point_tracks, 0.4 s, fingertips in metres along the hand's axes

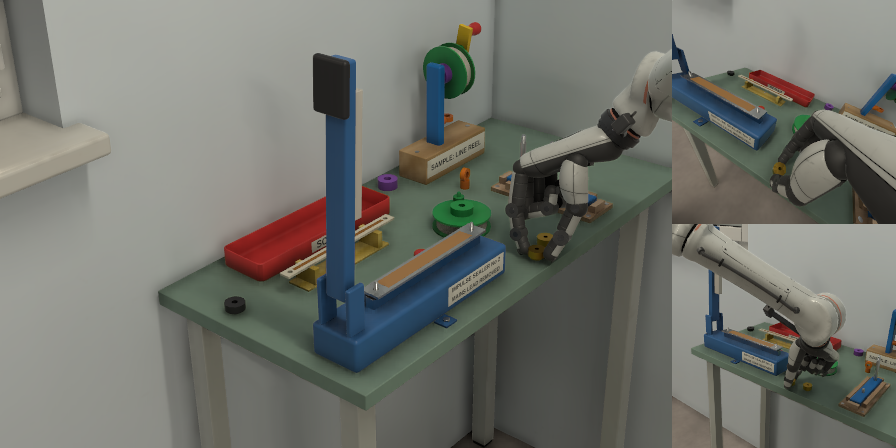R 298 30 1657, -15 97 18, -84 -22 49, 10, tips 22 44 177, 22 86 178, 10 64 89, -14 60 80, -31 60 72. Camera 831, -4 -89 -46
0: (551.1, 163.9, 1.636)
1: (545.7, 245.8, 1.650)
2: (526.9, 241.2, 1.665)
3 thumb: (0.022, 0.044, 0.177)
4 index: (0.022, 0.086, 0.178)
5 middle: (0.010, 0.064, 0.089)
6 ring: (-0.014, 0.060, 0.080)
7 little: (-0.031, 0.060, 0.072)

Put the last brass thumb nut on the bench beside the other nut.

0: (550.8, 165.2, 1.636)
1: (542.3, 246.3, 1.653)
2: (529.7, 243.2, 1.663)
3 thumb: (0.023, 0.053, 0.174)
4 index: (0.024, 0.076, 0.176)
5 middle: (0.009, 0.064, 0.089)
